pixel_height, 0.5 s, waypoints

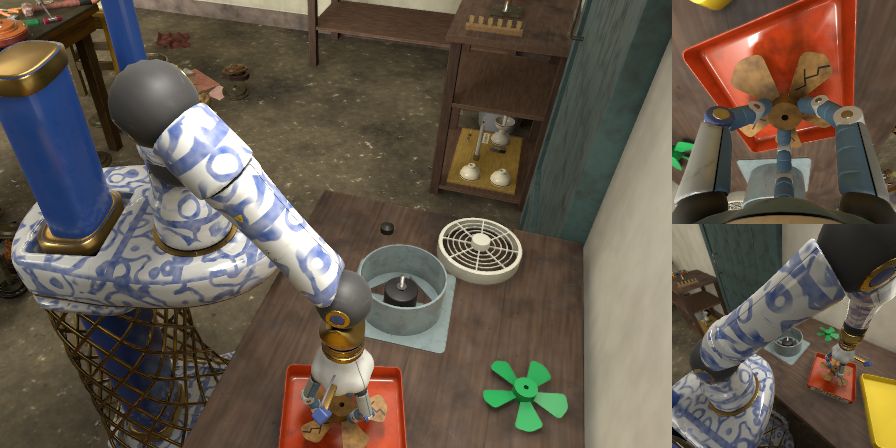R 13 796 467, 0 100 -1, -66 1 75, 34, tips 0 -23 147, 22 13 146, -22 13 146. Base. Camera 879, 0 66 75, 100 0 0

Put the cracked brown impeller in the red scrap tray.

R341418039501500499485t500514494i485489492m516489492 B500500500
